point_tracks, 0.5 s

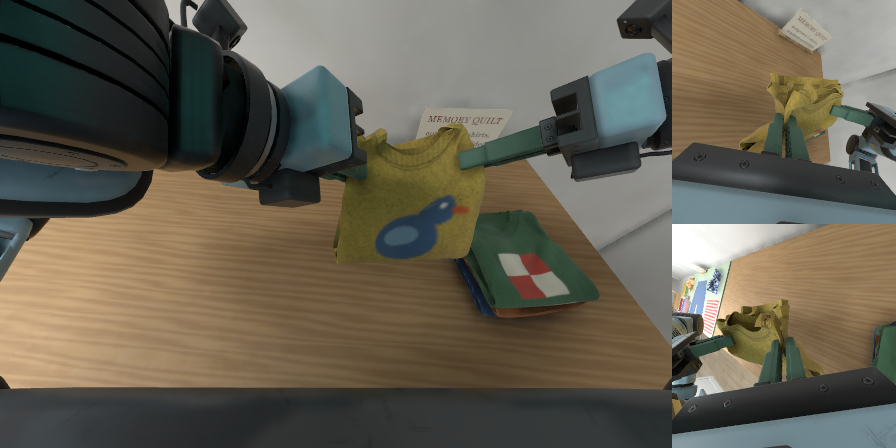R 162 -75 264, -66 11 75, 75 -4 66, 7. L 17 -59 249, 57 0 82, 82 -10 -57, 6. Base. Head 0 52. Camera 1231, 0 -62 -79
0: (644.0, 110.0, 0.175)
1: (468.3, 157.3, 0.255)
2: (476.2, 160.8, 0.273)
10: (258.7, 134.4, 0.151)
11: (360.7, 166.8, 0.242)
12: (340.5, 172.3, 0.257)
base: (0.000, 0.000, 0.000)
head: (0.001, 0.906)

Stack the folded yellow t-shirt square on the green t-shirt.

0: (644.9, 110.1, 0.174)
1: (468.9, 157.3, 0.255)
2: (476.7, 160.8, 0.273)
10: (259.1, 134.3, 0.151)
11: (361.0, 166.8, 0.242)
12: (340.7, 172.2, 0.257)
base: (-0.014, -0.086, 0.008)
head: (0.004, 0.906)
